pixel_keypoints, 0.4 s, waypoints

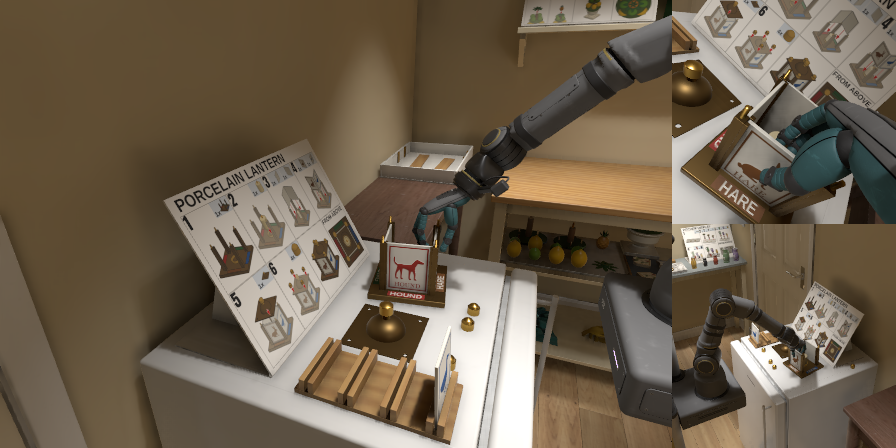R 190 41 808, -4 98 20, -98 -8 20, 19, tips 12 23 105, 18 55 106, 2 55 105. Base. Camera 459, -3 -92 -40

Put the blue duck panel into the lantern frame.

R602430494609525493586521495t500499500i500501500m501502500 B500500500
